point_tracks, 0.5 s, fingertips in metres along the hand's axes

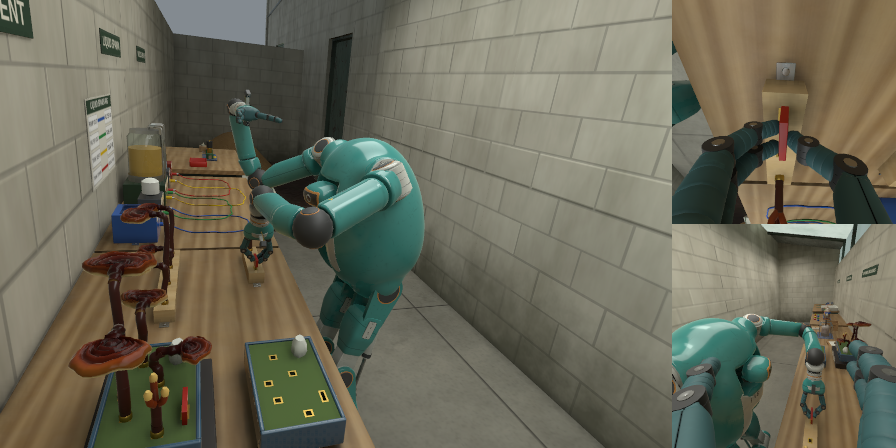R -269 -368 1431, 54 38 -75, -83 8 -55, 126, tips 0 -75 146, 12 74 147, -12 74 147. L -258 108 1311, -20 78 59, -94 0 -33, 3, tips 0 10 145, 12 -11 146, -12 -10 147. Base. Camera 616, 10 -94 -31
0: (245.7, 112.1, 1.521)
1: (277.3, 119.4, 1.471)
2: (238.4, 116.8, 1.390)
3 thumb: (0.000, -0.075, 0.146)
4 index: (0.012, 0.074, 0.147)
5 middle: (-0.012, 0.074, 0.147)
10: (258.0, 227.6, 1.240)
11: (251.1, 256.6, 1.307)
12: (258.3, 256.4, 1.314)
13 thumb: (0.000, 0.010, 0.145)
14 index: (0.012, -0.011, 0.146)
15 middle: (-0.012, -0.010, 0.147)
base: (0.000, 0.000, 0.000)

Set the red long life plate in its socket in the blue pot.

0: (245.7, 112.0, 1.521)
1: (277.3, 119.3, 1.471)
2: (238.4, 116.8, 1.390)
10: (259.6, 224.4, 1.167)
11: (252.7, 255.3, 1.235)
12: (259.3, 255.1, 1.241)
13 thumb: (0.000, 0.000, 0.140)
14 index: (0.012, -0.002, 0.143)
15 middle: (-0.012, -0.002, 0.143)
